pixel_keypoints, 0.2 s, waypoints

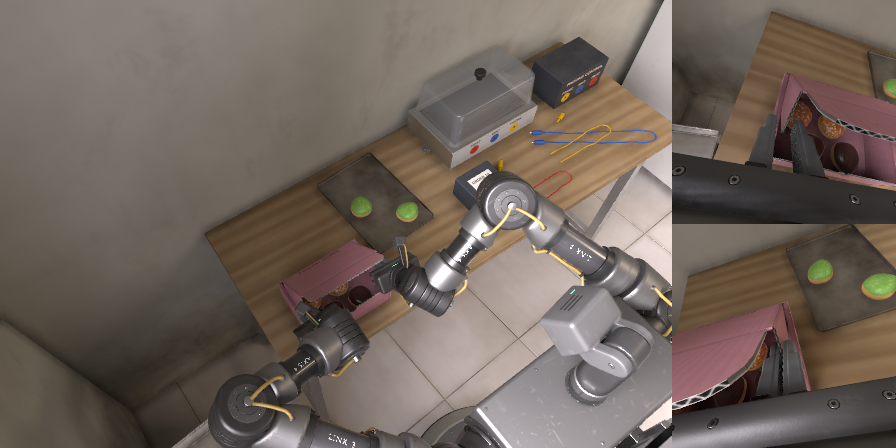R 103 95 1380, -38 -19 90, 86 -44 27, 2. L -67 210 1298, -37 -17 91, 82 -52 24, 18. Base. Camera 1362, -6 -54 -84

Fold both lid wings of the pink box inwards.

R563573502538559504543555503 L476670468466634472450651471 B500500500
